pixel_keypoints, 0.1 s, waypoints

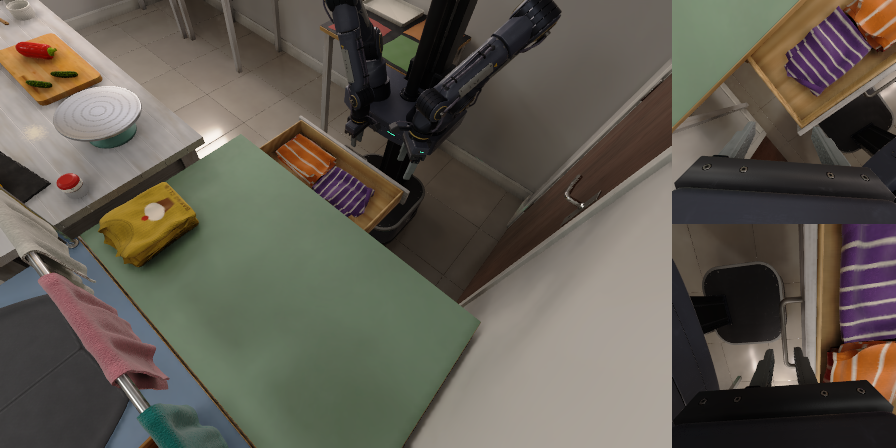R 85 -342 1320, -3 47 88, -66 65 -37, 27. L 224 -190 1050, -18 61 77, -8 -79 61, 80. Base. Camera 1747, 7 -51 -86

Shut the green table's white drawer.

R521359541521386536516393540 L580368500 B499500500
